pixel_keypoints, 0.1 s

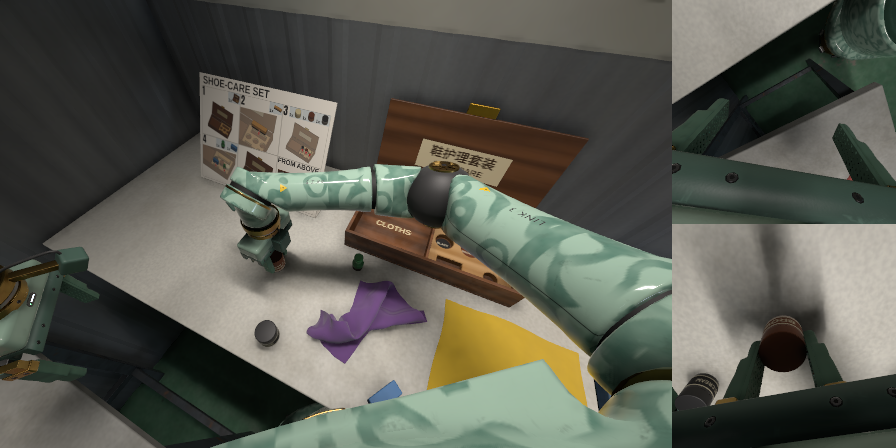R -137 80 565, 0 62 79, 42 -72 56, 41. L -390 164 378, 0 61 79, 39 73 -56, 110. Base. Head -12 52. Camera 1349, 0 -61 -79

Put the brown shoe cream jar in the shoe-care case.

R427479423438540455444528418 L160616500 B500500500 E500500
